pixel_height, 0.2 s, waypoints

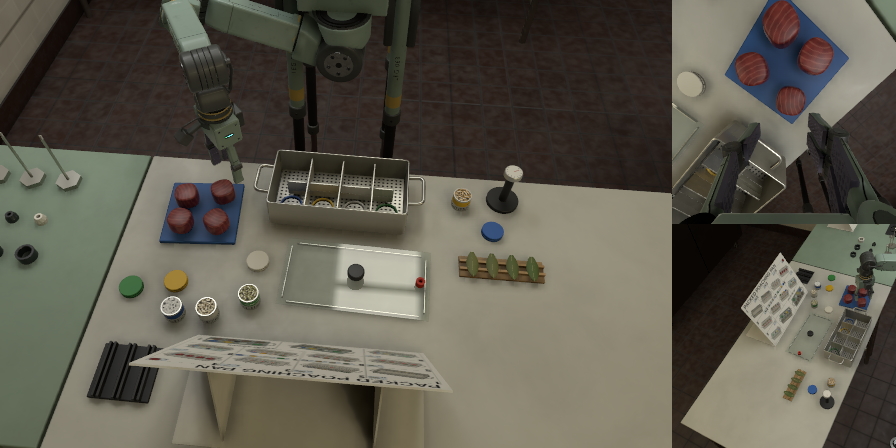R -220 824 723, 0 100 0, -59 0 81, 60. Base. Camera 933, 0 82 57, 100 0 0

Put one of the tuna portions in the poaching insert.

R217174083500520501500 B500500500
